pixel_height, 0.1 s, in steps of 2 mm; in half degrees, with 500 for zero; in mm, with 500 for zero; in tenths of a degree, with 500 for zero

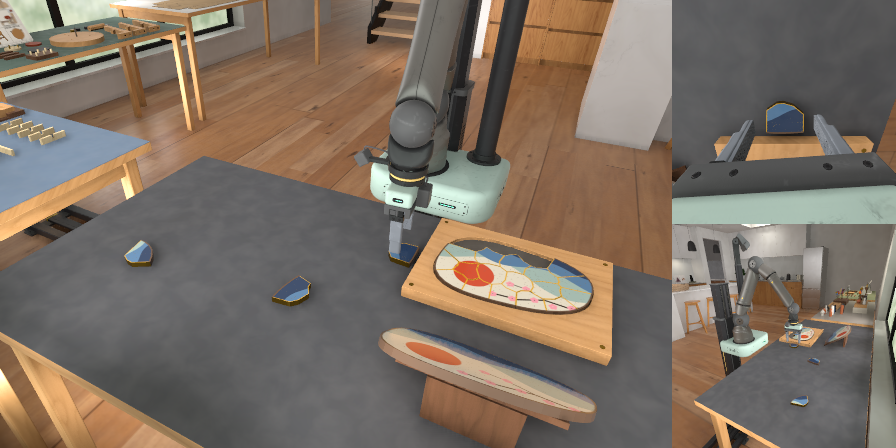R 133 507 723, 1 100 0, 38 0 93, 75. Base. Camera 1339, 1 56 83, 100 -1 0

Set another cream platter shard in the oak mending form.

R399235414500502501501
